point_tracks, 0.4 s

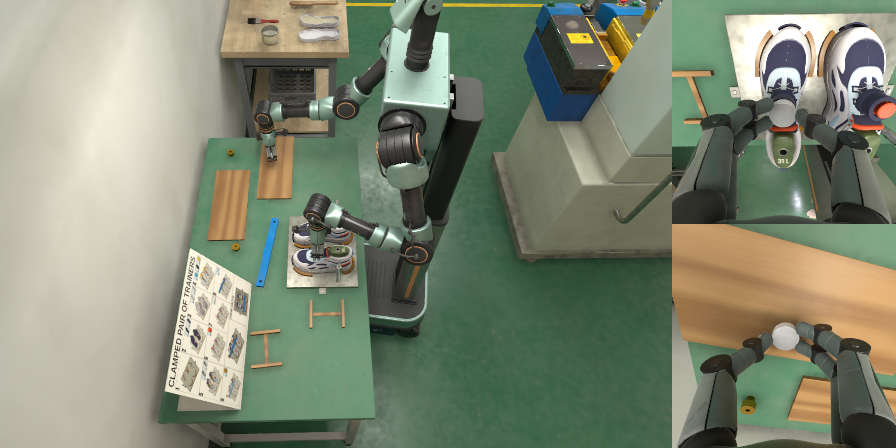R -275 -292 1873, -2 54 84, 28 81 -52, 24, tips 0 -21 146, 12 20 146, -12 20 146. L -60 80 1528, -2 54 84, 4 -84 54, 23, tips 0 21 146, 12 -19 147, -12 -20 147. Base. Camera 2323, 2 -54 -84
0: (266.5, 133.2, 1.772)
1: (268.5, 149.7, 1.884)
2: (270.7, 157.3, 1.861)
3: (0.000, -0.021, 0.146)
4: (0.012, 0.020, 0.146)
5: (-0.012, 0.020, 0.146)
10: (317.1, 227.9, 1.427)
11: (318.0, 240.9, 1.540)
12: (317.2, 251.9, 1.516)
13: (0.000, 0.021, 0.146)
14: (0.012, -0.019, 0.147)
15: (-0.012, -0.020, 0.147)
base: (0.000, 0.000, 0.000)

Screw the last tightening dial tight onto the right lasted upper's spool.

0: (266.6, 133.2, 1.772)
1: (268.9, 151.0, 1.880)
2: (270.3, 156.0, 1.865)
3: (0.000, -0.015, 0.144)
4: (0.012, 0.017, 0.145)
5: (-0.012, 0.015, 0.145)
10: (317.2, 227.7, 1.427)
11: (320.5, 244.2, 1.533)
12: (315.0, 248.5, 1.523)
13: (0.000, -0.012, 0.128)
14: (0.012, 0.008, 0.135)
15: (-0.012, 0.005, 0.136)
